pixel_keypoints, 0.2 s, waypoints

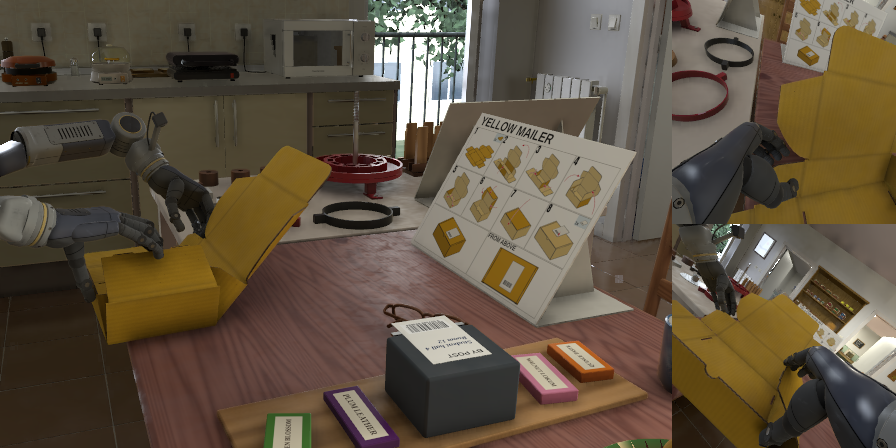R -310 66 1024, 34 77 54, 69 -59 41, 96, tips 15 -9 124, 21 103 125, 3 103 125, -13 97 121, -28 97 106. L -267 6 1324, 20 83 -53, -82 -15 -56, 35, tips 15 -23 124, 21 -72 125, 4 -74 125, -12 -72 122, -28 -74 109. Base. Camera 1219, 1 -96 -30

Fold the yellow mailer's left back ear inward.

R242471500255604501317532500t500500501i499499500m501498501r501501500l500501500 L352443490345517491371523489t500497500i500504500m500504500r500504500l500504500 B500500500
